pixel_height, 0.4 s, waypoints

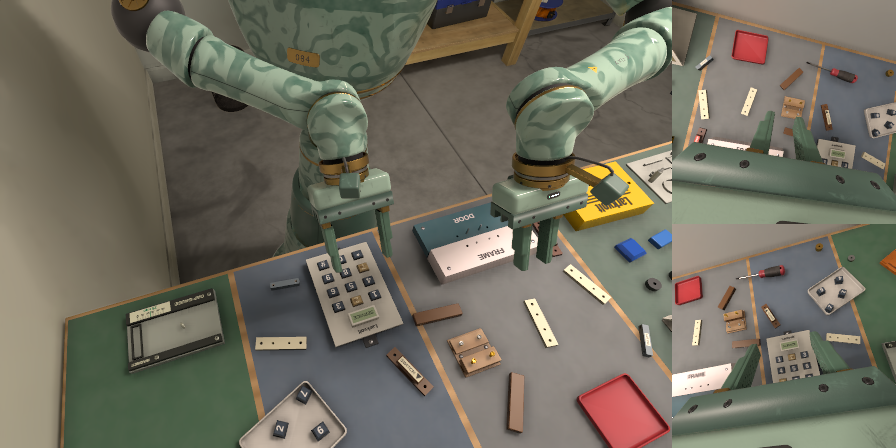R 38 526 302, 19 80 -57, -94 -1 -33, 70. L 278 494 281, 15 88 -44, -95 0 -31, 27. Base. Camera 738, 0 83 56, 100 0 0

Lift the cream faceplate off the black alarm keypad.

R358282117 L507285148500500500500 B500500500
